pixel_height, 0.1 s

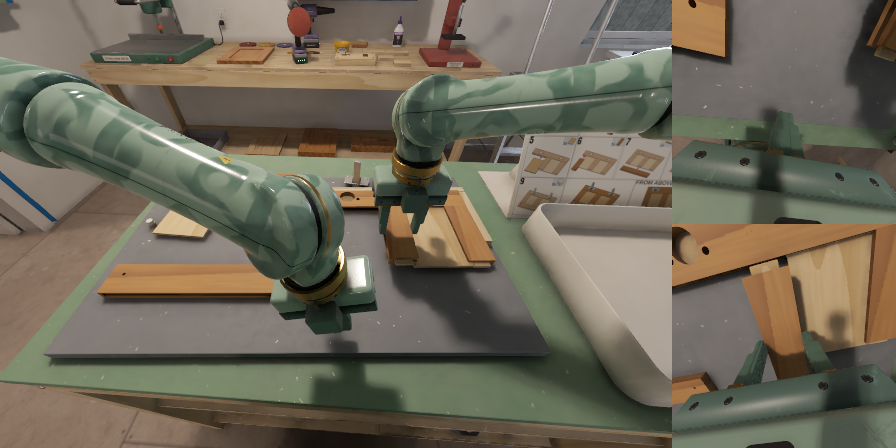R 117 338 314, 1 100 1, 100 -1 1, 49. L 10 351 141, 24 97 0, 97 -24 0, 0. Base. Head 0 47. Camera 416, 0 73 69, 100 0 0

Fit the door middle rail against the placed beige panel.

R397225078500500500490 L345332035500500498501 B500500500
